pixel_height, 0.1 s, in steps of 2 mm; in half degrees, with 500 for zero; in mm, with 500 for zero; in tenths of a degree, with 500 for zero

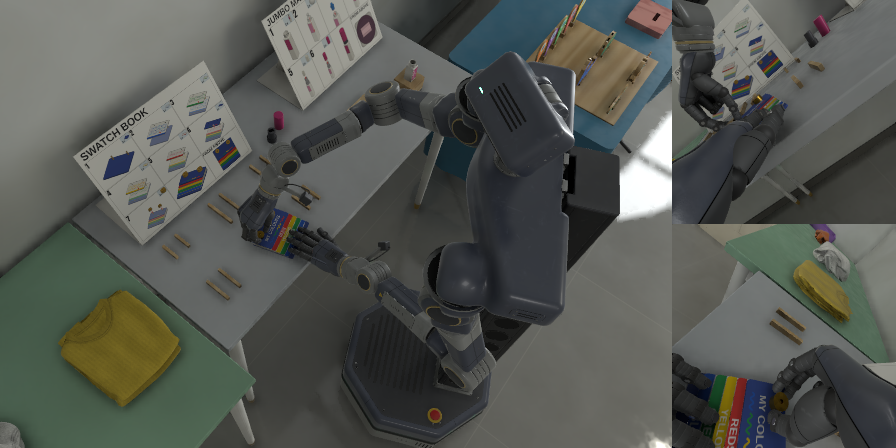R -136 1395 767, 0 100 0, -67 0 -75, 19, tips 15 29 124, 24 63 125, 6 63 125, -10 41 66, -21 40 60. L 25 1467 731, -27 94 21, 72 34 -60, 30, tips 55 -104 74, 27 -143 97, 4 -154 101, -17 -145 97, -40 -123 85. Base. Camera 2226, 4 87 50, 100 -5 0

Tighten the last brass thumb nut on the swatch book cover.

R259233415500500500486t500503500i500495500m500502500l500500499 L321263370493499490485t500500500i500500500m499529523r501506506l500500500 B500500500
